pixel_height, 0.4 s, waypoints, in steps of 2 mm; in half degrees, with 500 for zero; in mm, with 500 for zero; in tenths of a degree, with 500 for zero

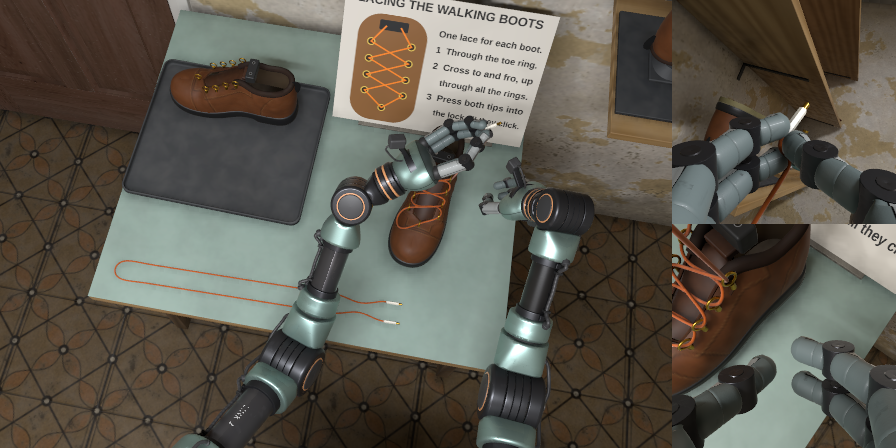R 315 1220 536, -23 84 49, 87 -5 49, 9, tips 0 -13 145, 12 13 147, -12 12 146. L 237 979 536, 85 -43 31, 18 -32 -93, 0, tips 0 7 145, 12 -5 147, -12 -4 146. Base. Camera 2144, 1 93 36, 100 -1 0

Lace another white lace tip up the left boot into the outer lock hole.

R495194462500500500499t500500500i500500500m500500500 L481131586500499499500t500494498i500505497m500503499 B500500500
